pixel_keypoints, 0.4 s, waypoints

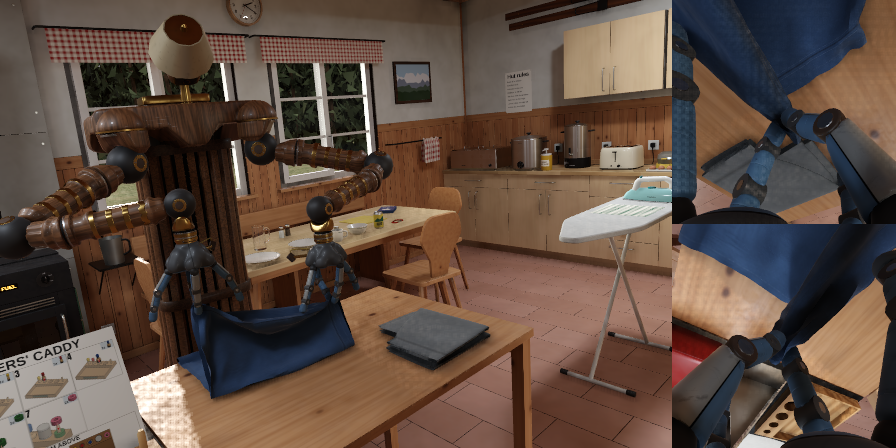R -377 224 1329, 12 98 16, 41 10 -91, 0, tips 0 -11 182, 116 0 177, -1 8 183, -116 0 177. L -14 231 1542, 13 98 16, -71 -2 71, 0, tips 0 9 180, 123 0 175, -1 -9 182, -116 0 177. Base. Camera 1481, -10 -98 -20

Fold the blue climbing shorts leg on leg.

R352573532357633529360636530t500539471i500500500m501445455r500500500 L486557518489610516493612514t500465474i507500495m501550455r500500500 B500500500
